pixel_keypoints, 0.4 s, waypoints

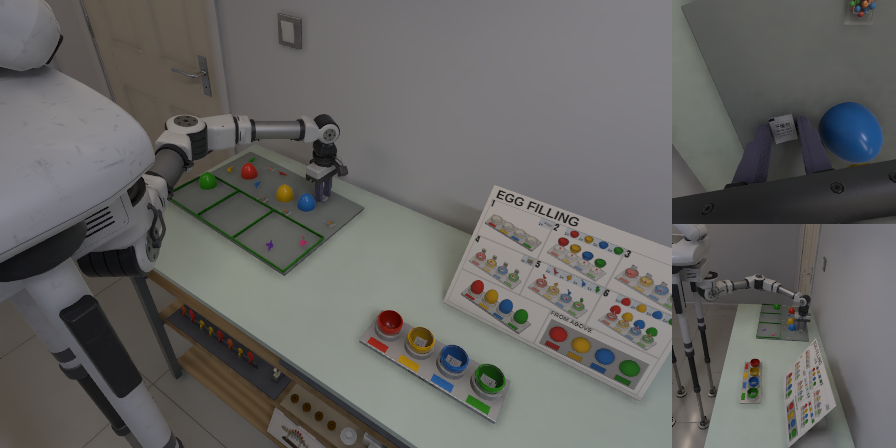R -39 -90 1237, -5 76 65, -63 48 -61, 29. Base. Camera 761, 5 -76 -65

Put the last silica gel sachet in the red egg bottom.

R488399491490445490482453494 B500500500
